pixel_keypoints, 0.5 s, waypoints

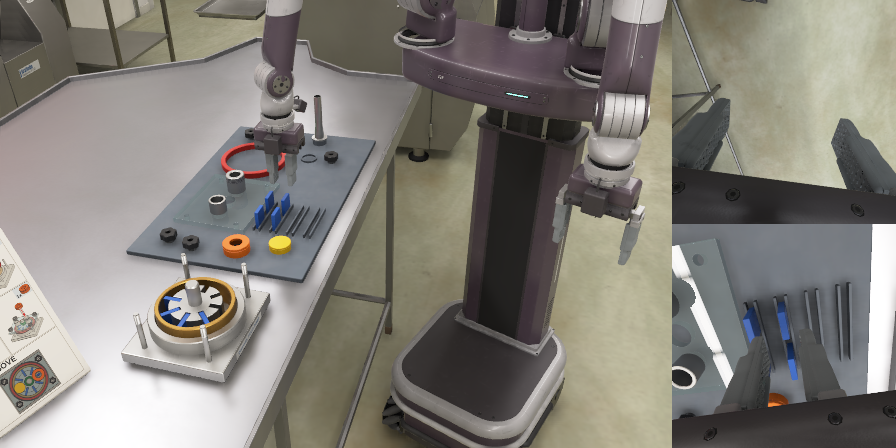R -114 -100 1433, 3 83 56, 96 14 -26, 30. L 406 31 1061, 3 82 56, 80 32 -51, 94. Base. Camera 1630, -3 -83 -56

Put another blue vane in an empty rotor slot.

R444382519439453518457456519 L767430500 B500500500
